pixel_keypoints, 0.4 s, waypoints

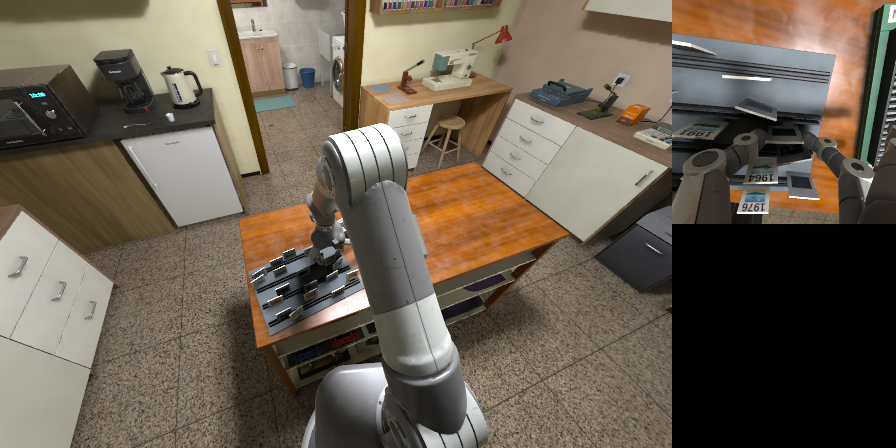R -24 121 944, 5 66 75, 85 -42 32, 45, tips 0 -35 176, 30 127 155, 0 34 179, -30 127 155. Camera 832, 0 -68 -73

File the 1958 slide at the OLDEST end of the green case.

R490504462486540468498530463t500506499i500499500m500490498r500499500
